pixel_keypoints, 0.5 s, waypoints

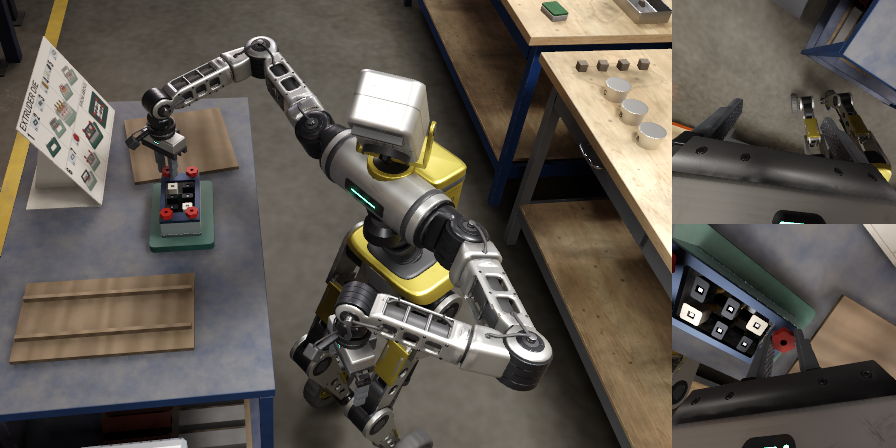R -438 -141 1828, -6 70 71, -84 -41 35, 29. L 20 284 1330, -6 71 70, -38 -67 64, 110. Base. Camera 1320, 6 -71 -71

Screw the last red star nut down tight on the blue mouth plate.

R327365501342424502322415499 L514665500
